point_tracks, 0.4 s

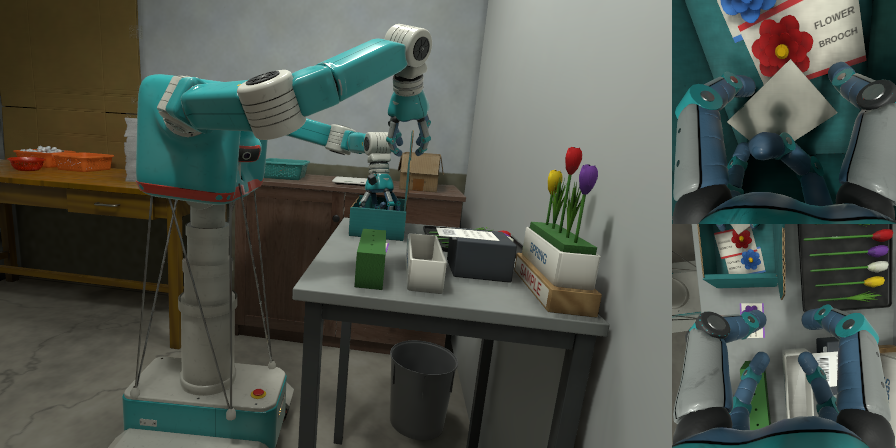R 160 -171 942, 12 76 64, 58 47 -67, 44, tips 0 -29 123, 29 0 123, 0 28 123, -29 0 123. L 129 -17 1249, 3 100 2, -90 4 -44, 100, tips 0 55 124, 40 0 123, 0 -59 124, 17 0 79. Base. Camera 1043, 6 -98 -21
0: (407.3, 92.2, 0.865)
1: (398.2, 139.7, 0.963)
2: (418.6, 149.9, 0.920)
3: (0.000, -0.029, 0.123)
4: (0.029, 0.000, 0.123)
5: (0.000, 0.028, 0.123)
6: (-0.029, 0.000, 0.123)
10: (378.2, 175.5, 1.246)
11: (361.4, 217.7, 1.223)
12: (396.8, 216.3, 1.276)
13: (0.000, 0.055, 0.124)
14: (0.040, 0.000, 0.123)
15: (0.000, -0.059, 0.124)
16: (0.017, 0.000, 0.079)
base: (0.000, 0.000, 0.000)

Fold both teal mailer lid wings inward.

0: (407.3, 92.2, 0.865)
1: (398.2, 139.7, 0.963)
2: (418.7, 149.9, 0.920)
4: (0.029, 0.000, 0.124)
5: (0.000, 0.029, 0.123)
10: (378.2, 175.4, 1.246)
11: (362.4, 217.6, 1.224)
12: (396.0, 216.2, 1.274)
13: (0.000, 0.048, 0.123)
15: (0.000, -0.061, 0.123)
